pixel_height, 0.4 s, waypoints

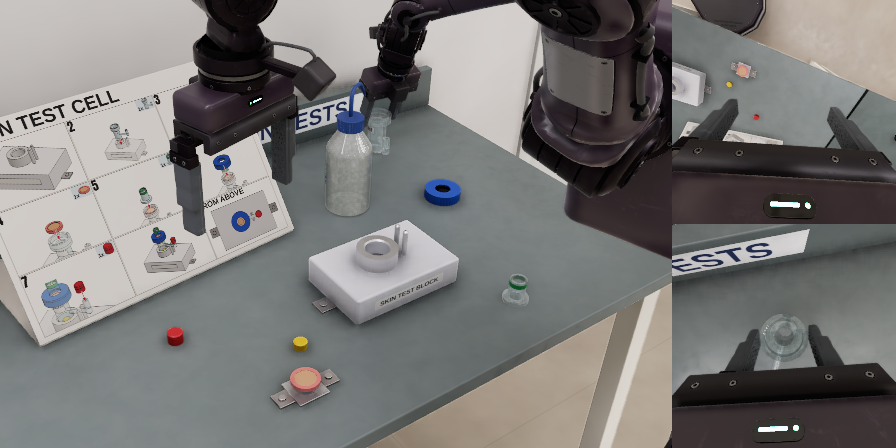R 107 765 1526, -17 95 28, 86 0 51, 58. L -80 431 685, 0 100 0, -63 0 -78, 110. Base. Camera 844, 2 56 83, 100 -3 0

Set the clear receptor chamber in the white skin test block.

R377112085500498500493 L239193413 B500500500
